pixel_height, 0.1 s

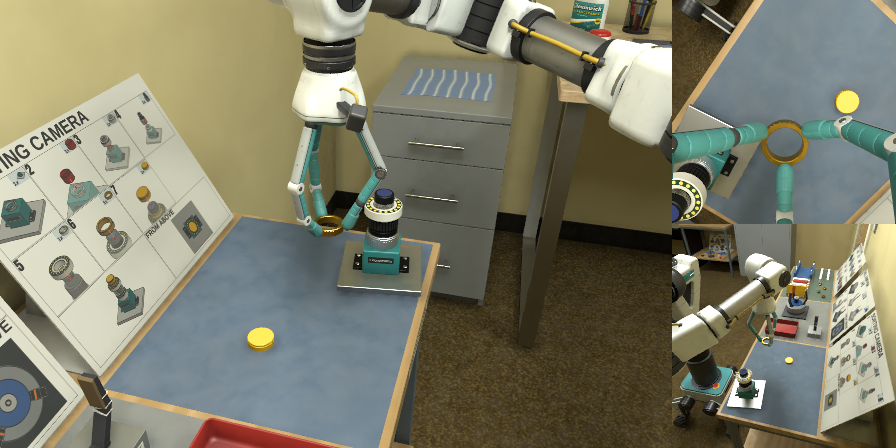R -11 407 670, -1 100 -1, -99 -1 14, 33, tips 0 -22 199, 20 12 199, -20 12 199. Base. Camera 582, 0 52 85, 100 0 0

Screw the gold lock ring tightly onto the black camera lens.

R361193174501481499485t500513497i483490494m517489494 B500500500
